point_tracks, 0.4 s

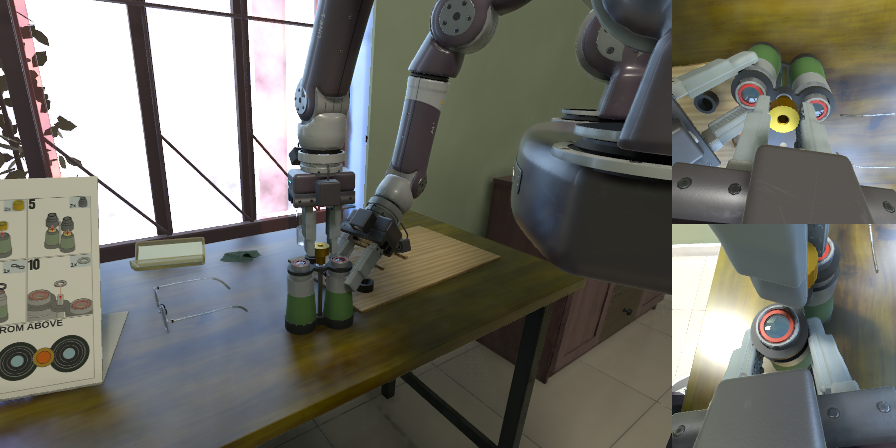R 9 89 649, -55 77 -32, -72 -24 65, 43. L -24 35 618, -2 95 32, -95 8 -30, 26. Base. Camera 382, 3 -94 -33
0: (376.5, 221.1, 0.687)
1: (354.0, 282.0, 0.629)
2: (327.0, 269.7, 0.670)
10: (320.4, 171.0, 0.579)
11: (305.9, 246.0, 0.611)
12: (333.6, 243.1, 0.625)
base: (0.000, 0.000, 0.000)

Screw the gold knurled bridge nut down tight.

0: (376.5, 221.6, 0.687)
1: (351.8, 281.4, 0.632)
2: (329.0, 271.1, 0.666)
10: (320.6, 170.8, 0.579)
11: (313.3, 244.2, 0.618)
12: (326.6, 244.6, 0.618)
